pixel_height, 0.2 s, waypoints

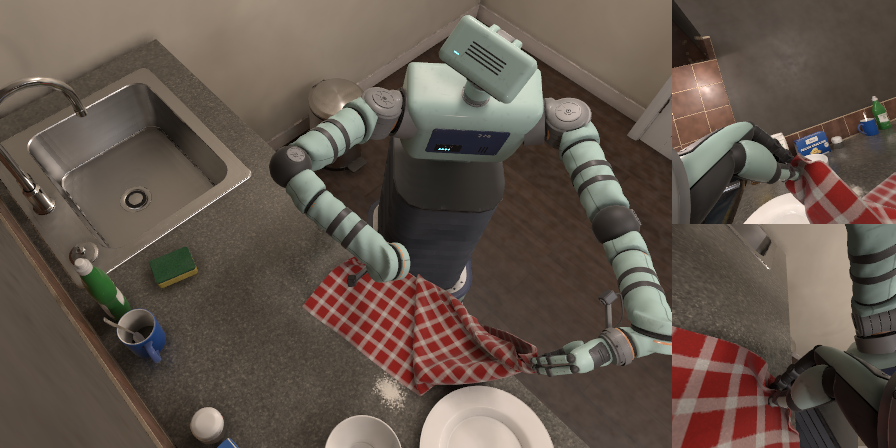R 99 1144 592, 6 100 4, -24 -3 97, 0, tips 11 30 106, 19 41 105, 2 42 106. L 382 944 283, -73 68 8, 57 55 61, 0, tips 12 -32 106, 18 -44 106, 4 -43 108. Camera 1159, 2 86 51, 100 -2 0

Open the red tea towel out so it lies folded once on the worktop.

R367257017500500500500t503521493i497490496m501493497 L538361215500500500501t502479493i499510496m500510495
